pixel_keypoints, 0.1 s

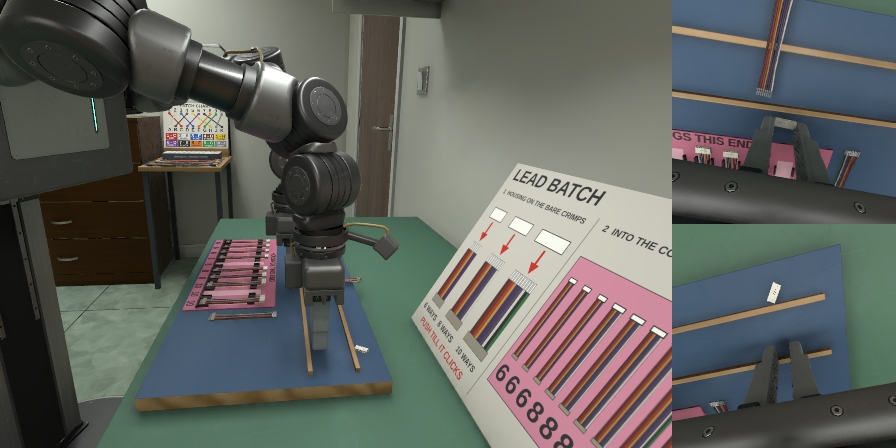R -23 150 533, -2 96 28, 13 28 -95, 14. L -78 90 714, -3 96 28, 6 28 -96, 22. Camera 339, 2 -96 -28

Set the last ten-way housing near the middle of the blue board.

R483540502481653502484674502 L456490492457590506456583477
